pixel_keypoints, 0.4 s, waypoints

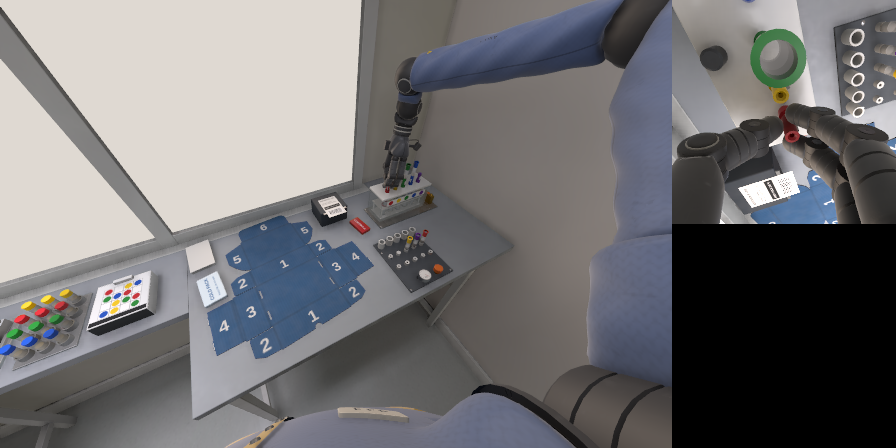R 202 -162 865, -12 82 57, 13 58 -81, 0, tips 0 -12 177, 15 11 178, -15 10 178. Base. Camera 668, 0 -71 -71

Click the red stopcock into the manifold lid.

R559392503550436503552439503t500500500i500500500m500500500 B500500500
